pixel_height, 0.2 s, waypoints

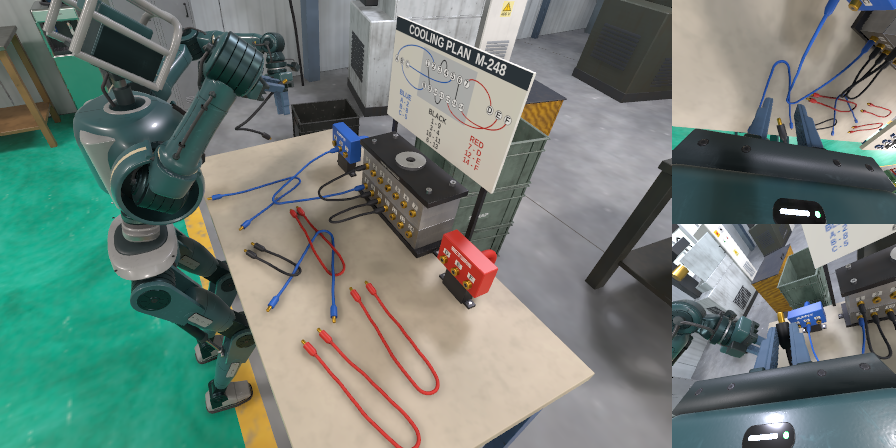R -165 417 1059, 66 39 64, 57 30 -76, 16. L -176 561 1204, 11 95 -30, 60 -31 -74, 31. Base. Camera 808, 0 67 75, 100 -1 0

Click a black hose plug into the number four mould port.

R283095364507522505484 L286115244491504501500
